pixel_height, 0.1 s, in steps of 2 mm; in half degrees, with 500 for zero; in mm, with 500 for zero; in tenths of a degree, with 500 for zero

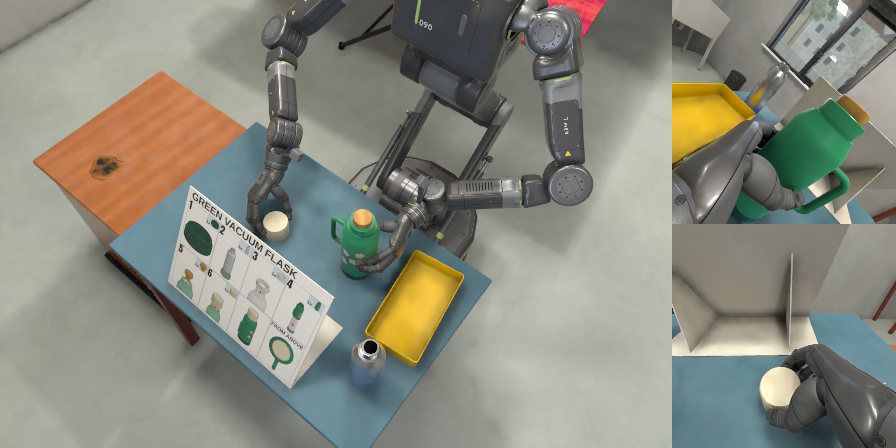R -130 1149 692, 30 82 -49, -85 0 -52, 58, tips 15 11 124, 22 84 125, 4 84 126, -12 77 122, -28 79 109. L 75 1085 592, -98 18 -11, -12 0 99, 75, tips 15 -3 125, 21 -93 125, 4 -94 125, -12 -95 122, -27 -92 108. Base. Camera 1926, 2 86 51, 100 -2 0

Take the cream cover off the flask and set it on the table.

R275221388500500500501t500499500i500501500m500501500r500502500l500501500 L358245420500500500486t501455492i500526499m500514499r500507500l500502501 B500500500
